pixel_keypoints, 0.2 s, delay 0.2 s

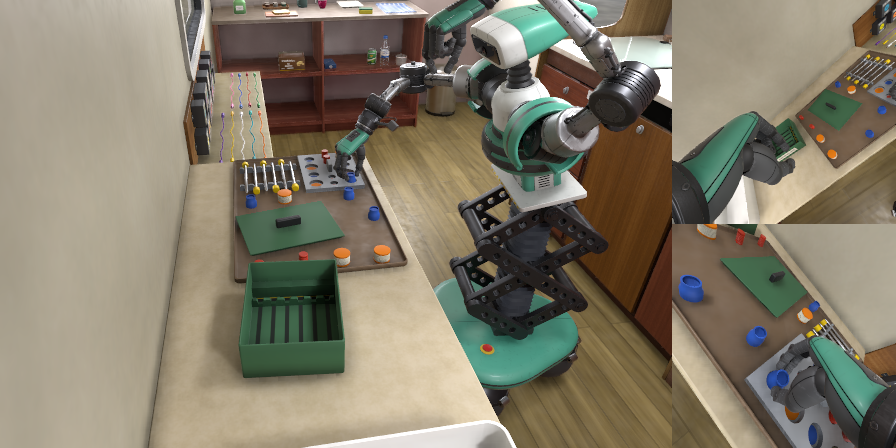R 46 -154 1611, 0 84 54, -85 29 -45, 26, tips 15 26 124, 24 67 125, 6 67 125, -10 42 56, -22 41 51. L 207 -311 1033, 0 84 54, 100 -2 4, 5, tips 15 -32 124, 16 -60 125, 6 -44 75, -10 -40 66, -21 -39 60. Base. Camera 779, 0 -84 -54

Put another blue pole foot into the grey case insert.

R514371500522421502506427498t500494500i500507500m500506500r500498508l501498507 L610169500610265500595265500t500500500i500499500m500500501r500500500l500500500 B500500500
